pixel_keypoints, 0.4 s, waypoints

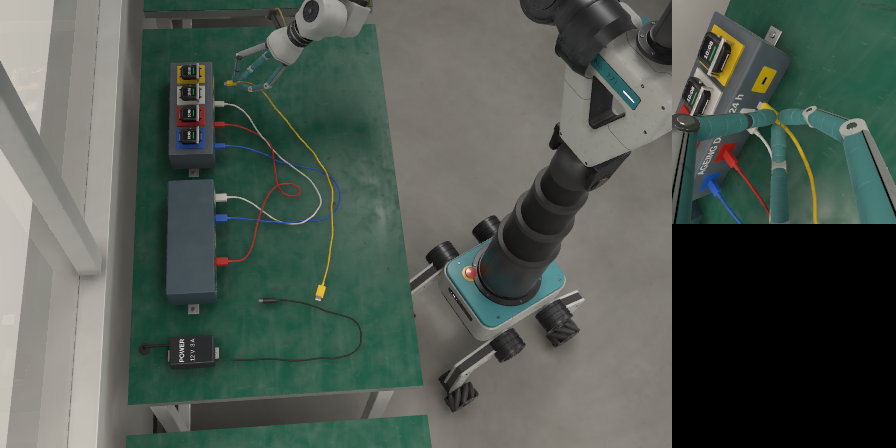R -226 -340 1822, -68 37 63, 73 25 64, 7, tips 0 -15 198, 5 -3 201, -7 -2 201. Base. Camera 1544, 6 -45 -89

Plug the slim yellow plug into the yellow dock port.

R431249515394283513406290515t500502500i483496493m517496494 B500500500
